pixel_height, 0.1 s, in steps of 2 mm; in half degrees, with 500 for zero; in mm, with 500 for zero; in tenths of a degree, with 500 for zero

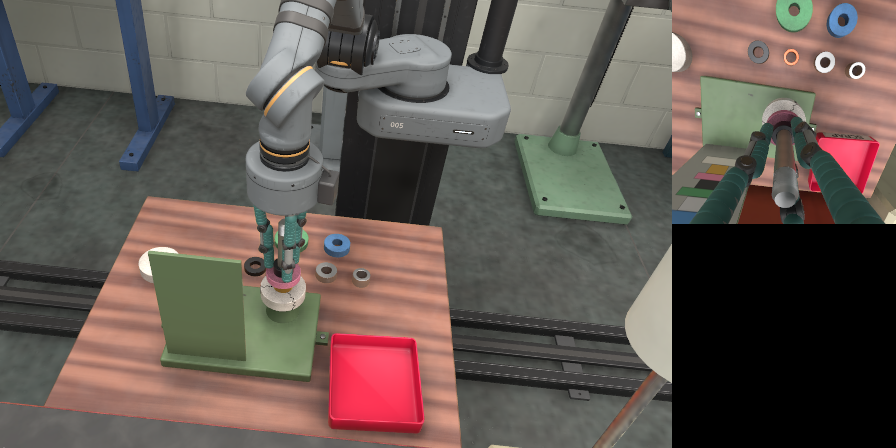R -31 643 613, 1 100 0, 68 -1 73, 29. Base. Camera 1499, 5 67 74, 100 -8 0

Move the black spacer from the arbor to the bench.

R283258432500500500494
